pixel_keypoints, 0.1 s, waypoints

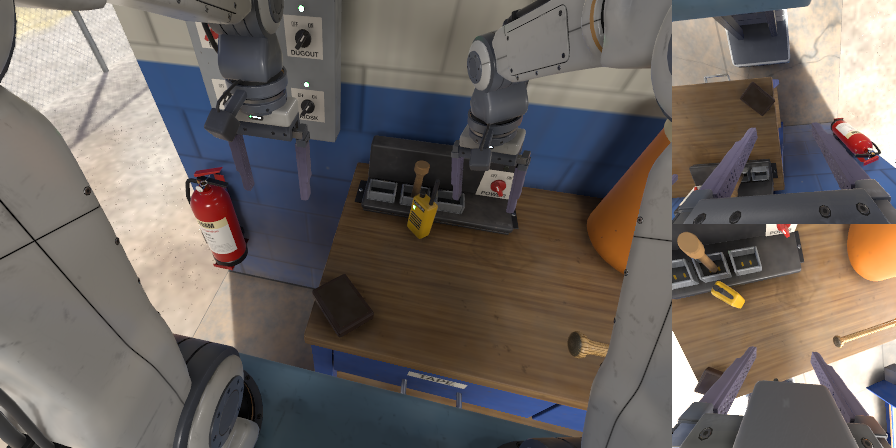R 259 -45 579, 23 64 73, 81 28 -51, 80. L -91 -57 499, 0 66 75, -97 -18 15, 80. Camera 1569, 0 -66 -75

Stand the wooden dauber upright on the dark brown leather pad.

R597358633581409627621442627 L427335500
